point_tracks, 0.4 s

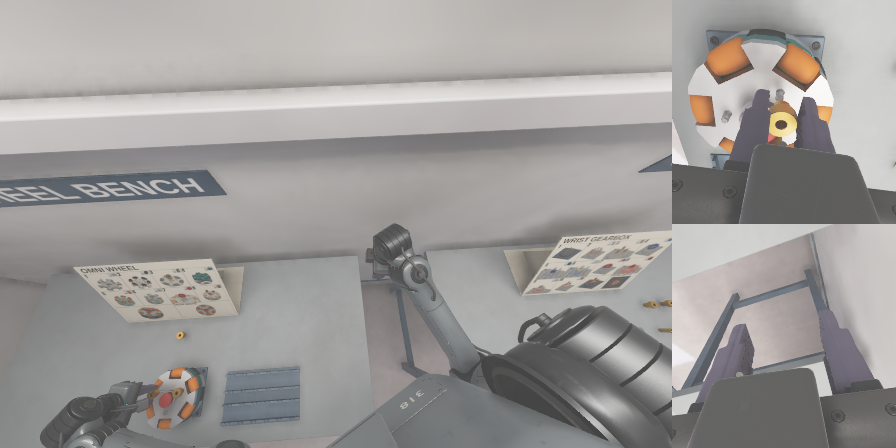R 129 130 701, 0 42 91, 7 -90 42, 56. L -563 512 672, 1 41 91, 7 -91 41, 25. Base. Camera 1807, 0 -42 -91
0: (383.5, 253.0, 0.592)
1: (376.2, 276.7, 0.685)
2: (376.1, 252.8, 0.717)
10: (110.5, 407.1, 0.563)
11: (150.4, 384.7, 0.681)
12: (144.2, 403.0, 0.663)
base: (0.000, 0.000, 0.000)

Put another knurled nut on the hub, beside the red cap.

0: (383.7, 252.9, 0.592)
1: (376.4, 276.6, 0.685)
2: (376.2, 252.7, 0.717)
10: (111.7, 407.1, 0.568)
11: (150.2, 387.1, 0.684)
12: (145.5, 400.9, 0.670)
